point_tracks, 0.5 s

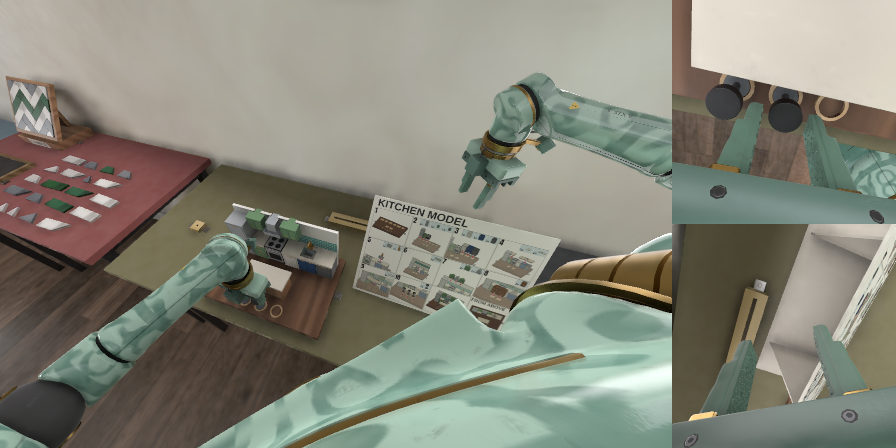R 328 -69 540, 5 63 77, 24 75 -62, 48. L -216 195 593, -1 63 77, 95 26 -20, 36. Base. Head -26 50. Camera 668, 0 -64 -77
0: (496.1, 150.5, 0.447)
1: (462.5, 185.3, 0.561)
2: (479.9, 204.2, 0.519)
10: (238.5, 276.1, 0.500)
11: (262.5, 300.0, 0.587)
12: (244.2, 293.2, 0.599)
base: (0.000, 0.000, 0.000)
head: (-0.456, 0.878)

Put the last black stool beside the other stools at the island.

0: (507.3, 172.2, 0.544)
1: (480.6, 196.2, 0.661)
2: (498.7, 212.2, 0.620)
10: (175.3, 288.5, 0.407)
11: (215.0, 314.8, 0.494)
12: (194.2, 306.6, 0.505)
